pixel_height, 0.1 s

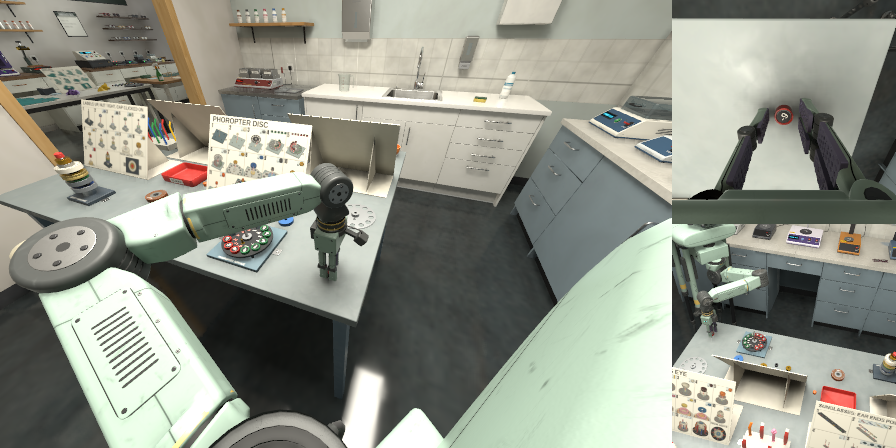R -11 470 383, 0 100 0, -34 0 -94, 38. Base. Head -34 40. Camera 492, 0 64 76, 100 0 0

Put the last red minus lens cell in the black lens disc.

R331265023500500500462 B500500500
